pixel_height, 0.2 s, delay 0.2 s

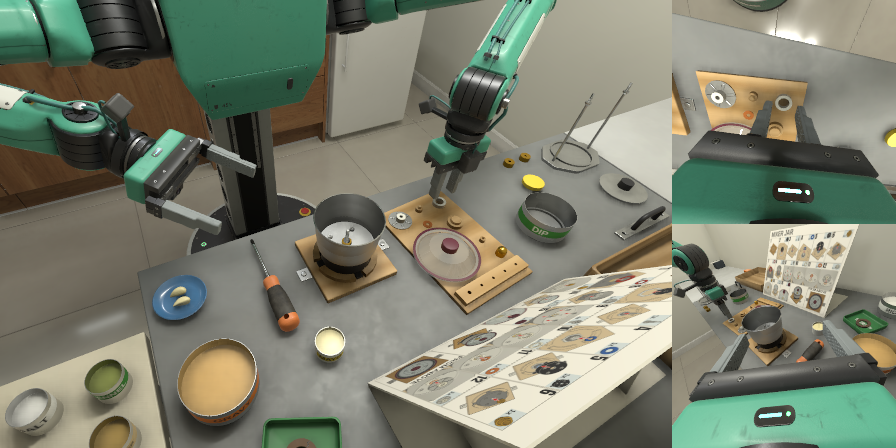R -127 367 383, 94 26 -23, -23 0 -97, 110. L 249 501 566, 0 100 0, 89 0 47, 35. Base. Camera 550, 4 74 67, 100 -6 0

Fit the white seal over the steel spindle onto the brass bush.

R230194183 L442189050 B500500500
